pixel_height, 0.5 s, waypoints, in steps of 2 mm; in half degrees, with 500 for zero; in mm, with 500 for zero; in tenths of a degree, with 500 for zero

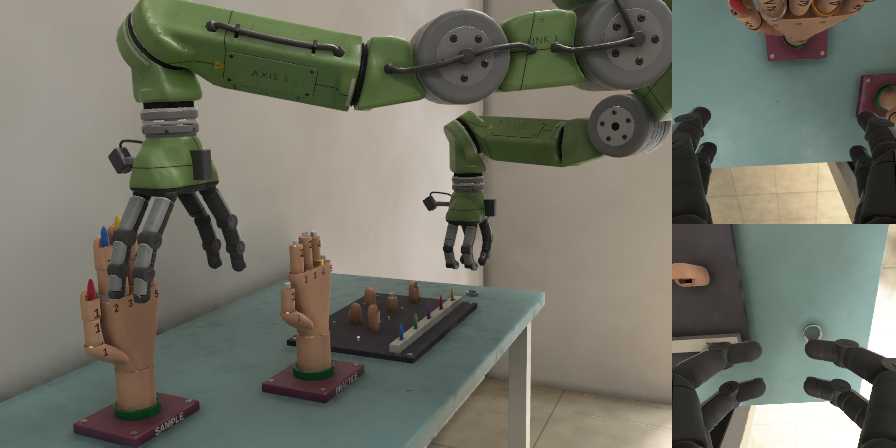R 244 321 1369, 0 100 0, 50 0 87, 33, tips 18 -25 130, 18 25 131, -18 25 130, -18 -24 130. L -175 178 781, 1 100 0, 54 0 84, 126, tips 18 74 147, 18 -74 147, -18 -74 147, -18 74 147. Base. Camera 1185, -1 16 99, 100 3 0

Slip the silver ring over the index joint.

R473279419500563500499i500500500m500500500r500500500 L181271504 B500500500
